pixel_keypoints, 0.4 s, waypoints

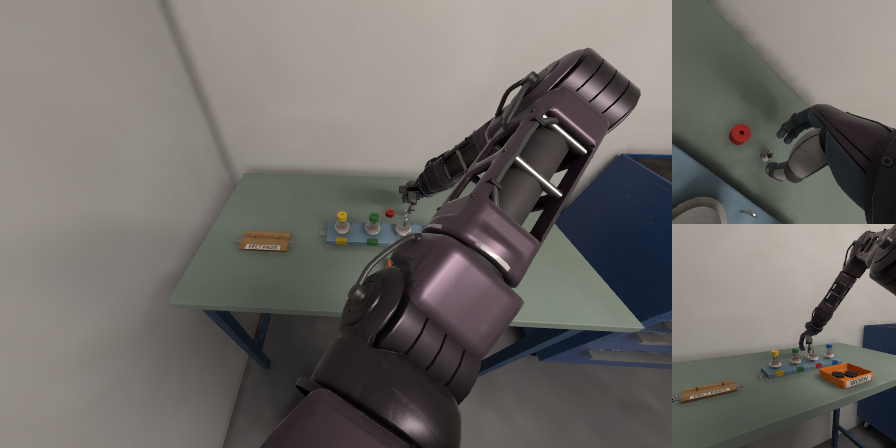R 230 -60 713, 0 69 72, 0 -72 69, 35, tips 12 15 104, 20 63 105, 5 63 105, -8 34 55, -18 33 50. Base. Head -61 46. Camera 1370, 0 -69 -72

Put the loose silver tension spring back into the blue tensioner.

R579433528571486530568472520t500505500i500495500m500496500r500500500l500500500 B500500500
